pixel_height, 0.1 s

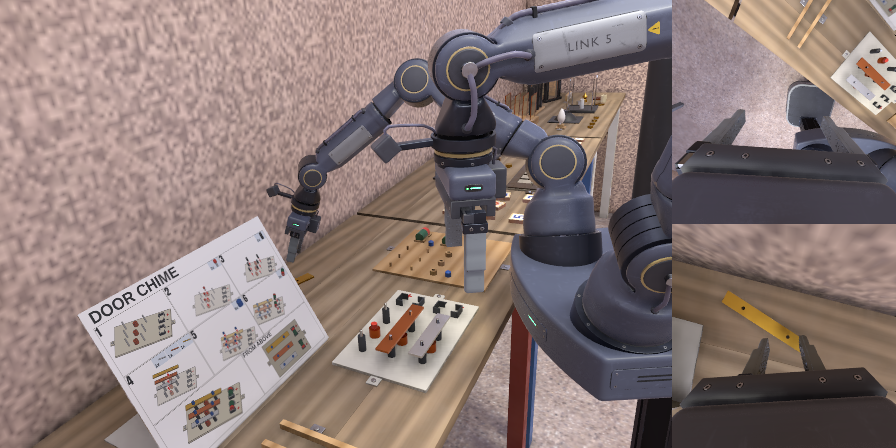R -158 569 1228, -31 95 7, 21 0 98, 42. L 127 292 578, 0 100 0, 2 0 100, 110. Base. Camera 651, -3 38 93, 100 9 0

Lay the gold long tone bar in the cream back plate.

R290252082499482494500 L462256359500500500500
